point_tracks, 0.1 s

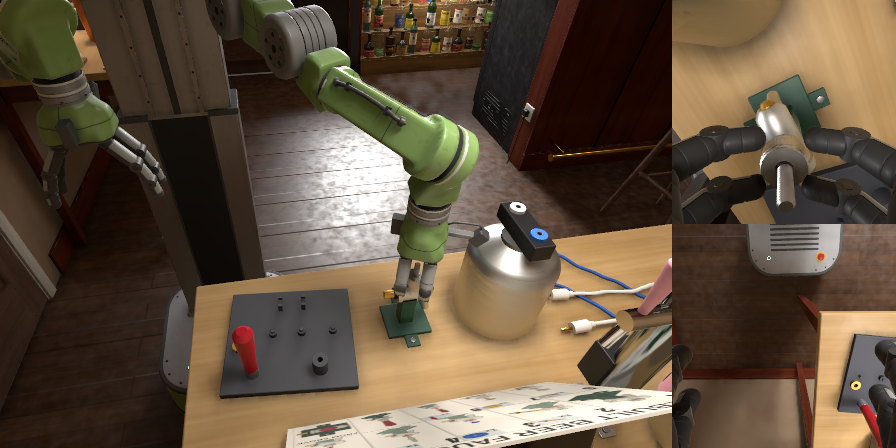R -353 -56 643, 0 74 67, 98 -13 15, 126, tips 18 -74 147, 18 74 147, -18 74 147, -18 -74 147. L 131 96 693, 0 74 67, -29 64 -71, 23, tips 19 20 131, 18 -20 131, -18 -20 130, -18 20 131. Base. Camera 644, 0 -74 -67
0: (75.2, 116.0, 0.563)
1: (56.5, 192.2, 0.632)
2: (156.5, 181.4, 0.654)
3: (0.018, -0.074, 0.147)
4: (0.018, 0.074, 0.147)
5: (-0.018, 0.074, 0.147)
6: (-0.018, -0.074, 0.147)
10: (423.7, 227.5, 0.613)
11: (411.5, 290.0, 0.678)
12: (415.4, 270.8, 0.708)
13: (0.019, 0.020, 0.131)
14: (0.018, -0.020, 0.131)
15: (-0.018, -0.020, 0.130)
16: (-0.018, 0.020, 0.131)
base: (0.000, 0.000, 0.000)

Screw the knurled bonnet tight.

10: (423.9, 227.4, 0.613)
11: (411.8, 289.0, 0.679)
12: (415.4, 271.7, 0.707)
13: (0.019, 0.016, 0.131)
14: (0.018, -0.017, 0.131)
15: (-0.018, -0.018, 0.130)
16: (-0.018, 0.017, 0.131)
